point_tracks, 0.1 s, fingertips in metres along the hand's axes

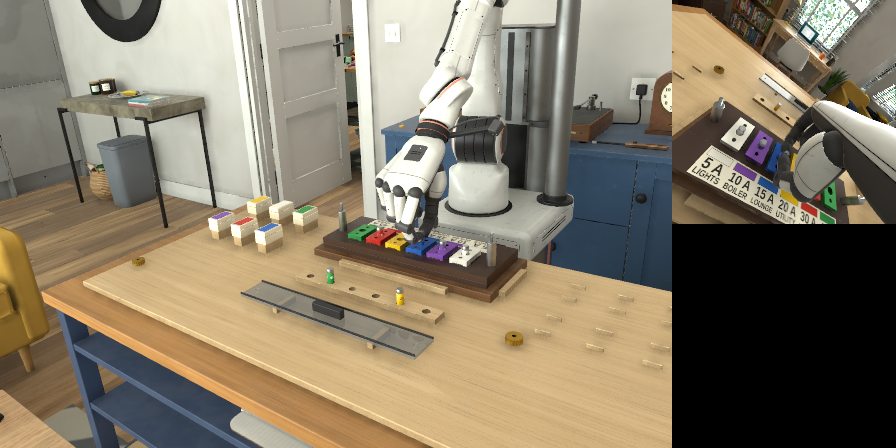R 159 32 1103, 4 94 35, -62 30 -73, 0, tips 23 52 154, 26 79 156, 9 64 89, -14 62 79, -31 59 72. Base. Camera 1358, -7 -93 -37
0: (419.1, 178.8, 1.061)
1: (421.4, 238.0, 1.110)
2: (416.1, 241.3, 1.095)
3 thumb: (0.023, 0.052, 0.154)
4 index: (0.026, 0.079, 0.156)
5 middle: (0.009, 0.064, 0.089)
6 ring: (-0.014, 0.062, 0.079)
7 little: (-0.031, 0.059, 0.072)
base: (0.000, 0.000, 0.000)

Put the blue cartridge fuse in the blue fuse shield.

0: (419.2, 187.7, 1.068)
1: (421.5, 245.9, 1.118)
2: (416.2, 249.4, 1.103)
3 thumb: (0.028, 0.078, 0.140)
4 index: (0.031, 0.053, 0.140)
5 middle: (0.009, 0.064, 0.088)
6 ring: (-0.015, 0.062, 0.079)
7 little: (-0.031, 0.060, 0.071)
